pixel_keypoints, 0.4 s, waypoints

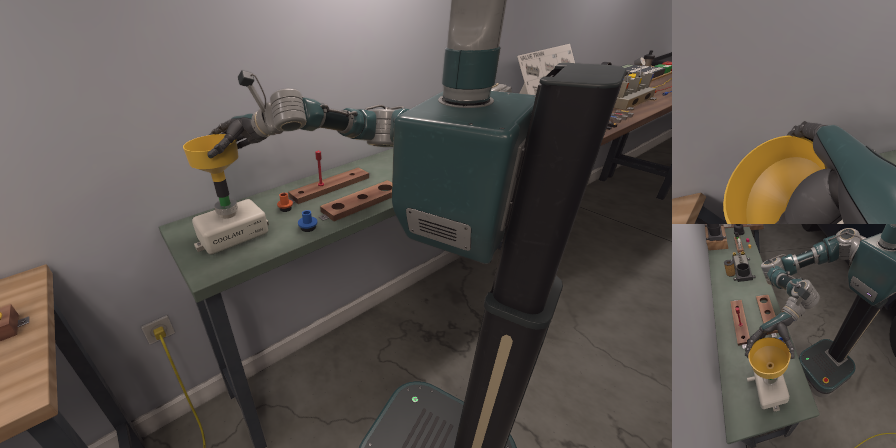R -293 -181 894, -77 63 8, -30 -48 82, 96, tips 25 -16 120, 25 117 117, 7 114 123, -12 111 119, -28 105 102. Base. Camera 1389, -6 -84 -54

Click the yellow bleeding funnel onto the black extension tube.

R413333496377394495375374497t492513503i496492503m498490502r500497501l500502498 B500500500
